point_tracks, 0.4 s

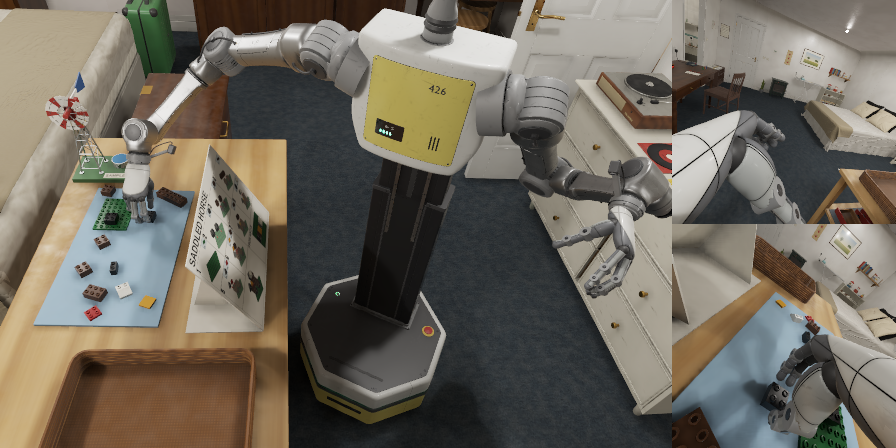R -557 -36 1410, -7 69 72, -7 71 -70, 41, tips 14 21 134, 26 78 135, 7 79 135, -11 43 71. L 475 78 950, -82 52 25, -20 -67 71, 104, tips 9 10 133, 25 -112 135, 6 -113 135, -11 -113 131. Camera 1066, 7 -69 -72
0: (137.4, 180.1, 1.324)
1: (150.2, 203.8, 1.431)
2: (143.1, 218.2, 1.389)
3: (0.014, 0.021, 0.134)
4: (0.026, 0.078, 0.135)
5: (0.007, 0.079, 0.135)
6: (-0.011, 0.043, 0.071)
10: (632.0, 231.3, 0.920)
11: (556.7, 240.4, 0.994)
12: (591.6, 285.8, 0.906)
13: (0.009, 0.010, 0.133)
14: (0.025, -0.112, 0.135)
15: (0.006, -0.113, 0.135)
16: (-0.011, -0.113, 0.131)

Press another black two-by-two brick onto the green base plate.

0: (138.0, 182.4, 1.329)
1: (150.1, 207.1, 1.433)
2: (144.3, 218.7, 1.398)
3: (0.015, 0.026, 0.134)
4: (0.026, 0.071, 0.135)
5: (0.007, 0.071, 0.135)
6: (-0.011, 0.044, 0.071)
10: (632.1, 231.4, 0.920)
11: (556.7, 240.5, 0.994)
12: (591.7, 285.9, 0.906)
